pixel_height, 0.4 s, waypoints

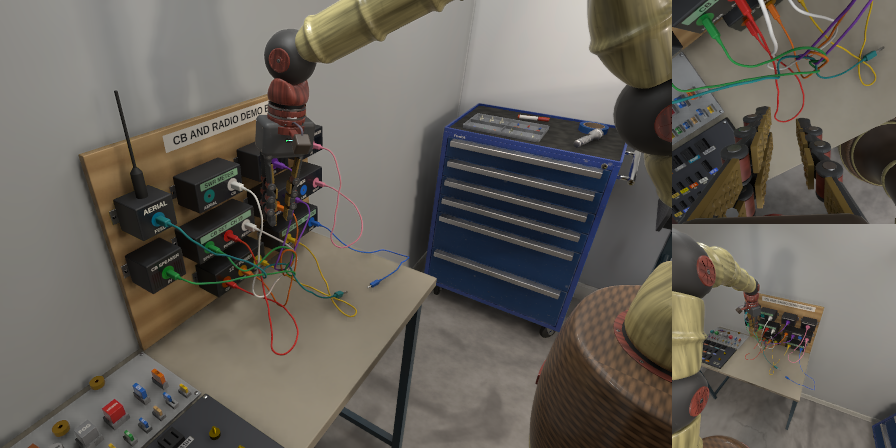R -105 408 723, -13 99 0, 89 12 44, 23. Camera 743, 0 52 86, 100 -1 0

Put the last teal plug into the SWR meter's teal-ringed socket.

R322237255486556499500
